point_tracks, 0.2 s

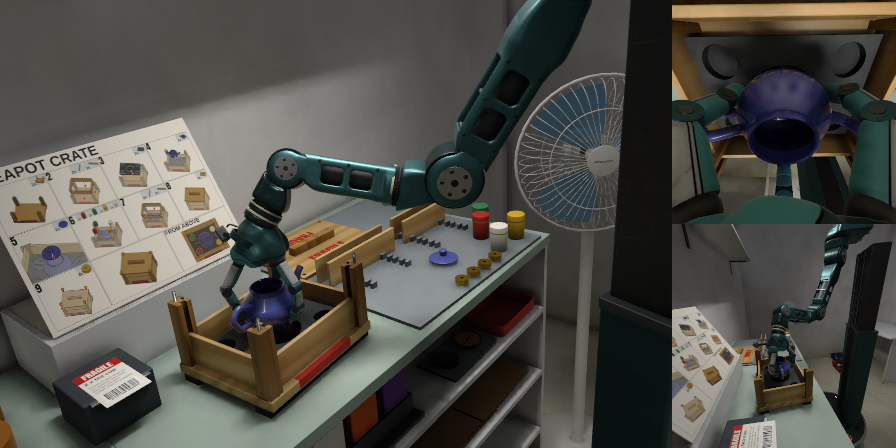R -114 140 1055, 12 92 37, 92 -25 31, 92, tips 0 -55 153, 47 27 152, -47 27 152. Base. Camera 619, -11 -92 -37
0: (258.0, 241.1, 1.010)
1: (238.4, 313.2, 1.037)
2: (299.6, 294.7, 1.072)
3: (0.000, -0.055, 0.153)
4: (0.047, 0.027, 0.152)
5: (-0.047, 0.027, 0.152)
base: (0.000, 0.000, 0.000)

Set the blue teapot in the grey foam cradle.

0: (259.3, 241.3, 1.011)
1: (243.1, 311.9, 1.041)
2: (296.2, 296.4, 1.071)
3: (0.000, -0.028, 0.148)
4: (0.008, 0.004, 0.139)
5: (-0.008, 0.002, 0.138)
